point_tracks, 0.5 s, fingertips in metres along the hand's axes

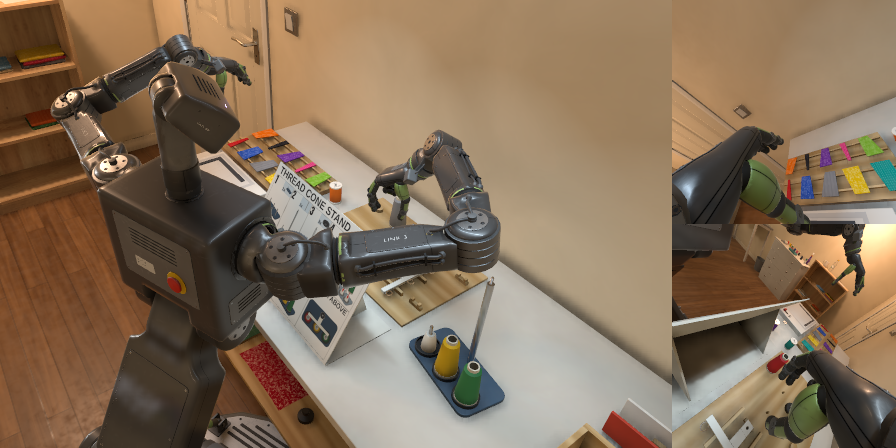R 125 -33 1331, -3 80 60, -83 -36 43, 52, tips 15 13 125, 24 80 125, 6 80 126, -10 40 66, -21 39 60. L -287 -369 1573, 13 63 76, -55 68 -47, 96, tips 15 12 123, 21 -106 124, 4 -106 125, -13 -107 122, -28 -104 102. Base. Camera 1008, 2 -79 -61
0: (391.7, 165.8, 1.259)
1: (400.5, 214.3, 1.315)
2: (374.3, 203.8, 1.347)
3 thumb: (0.015, 0.013, 0.125)
4 index: (0.024, 0.080, 0.125)
5 middle: (0.006, 0.080, 0.126)
6 ring: (-0.010, 0.040, 0.066)
7 little: (-0.021, 0.039, 0.060)
10: (221.0, 55.4, 1.481)
11: (219.6, 104.1, 1.546)
12: (246.0, 80.5, 1.601)
13 thumb: (0.015, 0.012, 0.123)
14 index: (0.021, -0.106, 0.124)
15 middle: (0.004, -0.106, 0.125)
16 ring: (-0.013, -0.107, 0.122)
17 little: (-0.028, -0.104, 0.102)
base: (0.000, 0.000, 0.000)

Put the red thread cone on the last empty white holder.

0: (345.4, 160.5, 1.361)
1: (355.0, 205.8, 1.418)
2: (332.5, 195.6, 1.451)
7 little: (-0.022, 0.039, 0.059)
10: (220.8, 55.5, 1.482)
11: (219.4, 104.1, 1.546)
12: (245.8, 80.5, 1.601)
